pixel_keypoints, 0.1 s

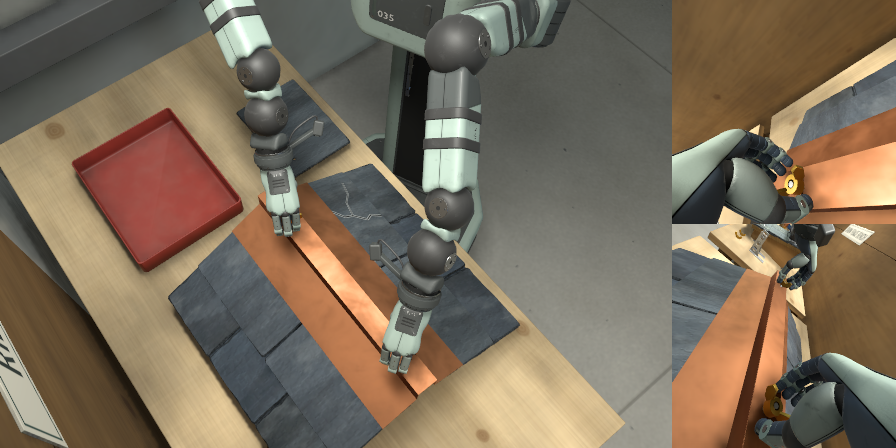R -81 -14 1173, 2 46 89, 17 87 -46, 33, tips 13 16 104, 17 61 105, 4 62 105, -10 63 102. L 95 198 1061, 2 47 88, 35 -83 43, 33, tips 13 -16 104, 17 -62 105, 3 -62 105, -10 -63 102. Base. Camera 2037, -1 -46 -89

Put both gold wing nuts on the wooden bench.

R449436500452471499456503501t500504500i500495500m500496500r500495500 L562644500561662499553700502t500496500i500504500m500504500r500505500 B500500500
